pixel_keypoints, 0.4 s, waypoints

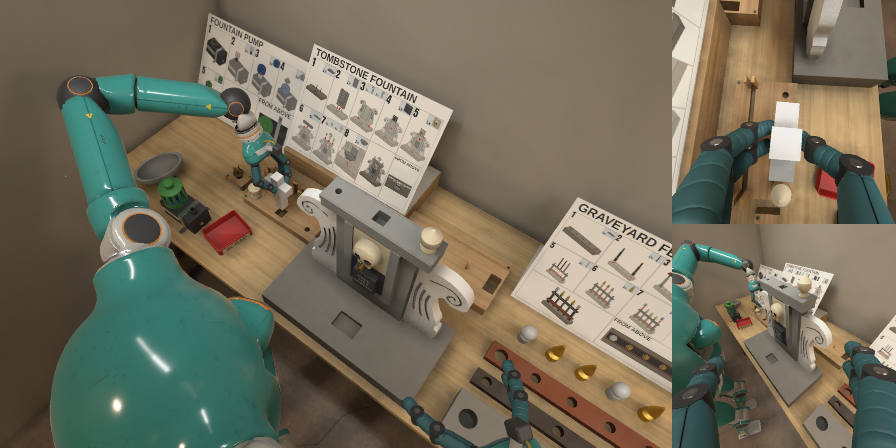R 172 228 609, -25 -45 86, 96 -23 15, 126, tips 0 -75 145, 12 74 147, -12 74 147. L -150 -104 1151, 34 71 62, -61 67 -43, 19, tips 0 19 145, 12 -17 147, -12 -18 147. Base. Camera 1063, 0 -55 -83

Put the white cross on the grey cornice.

R675863500t500500500i500499499m500500500 L442336384460407393466397389t500491497i500507498m500505499 B500500500
